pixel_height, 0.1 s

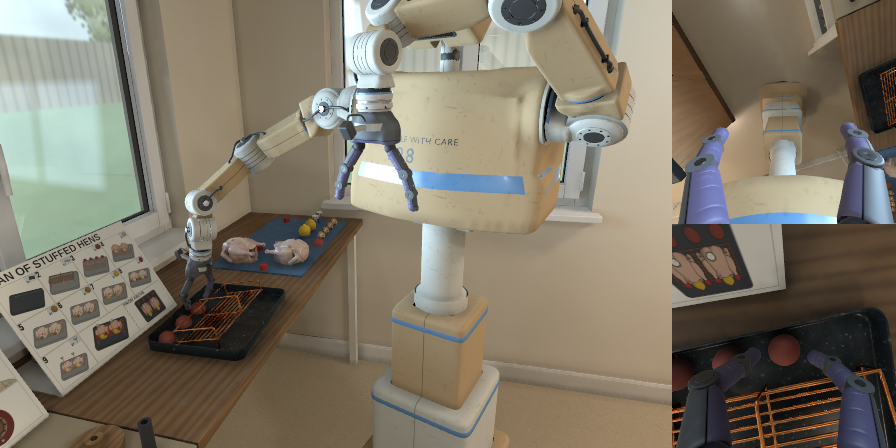R -425 616 1179, -22 97 12, 47 0 88, 54, tips 0 -35 146, 0 36 146. L 62 206 757, 0 100 0, -81 0 58, 126, tips 0 75 146, 0 -74 147. Base. Camera 659, -1 32 95, 100 3 0

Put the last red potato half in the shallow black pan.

R195287077500503501493t500499500i500499500 L374196453500500500500 B500500500
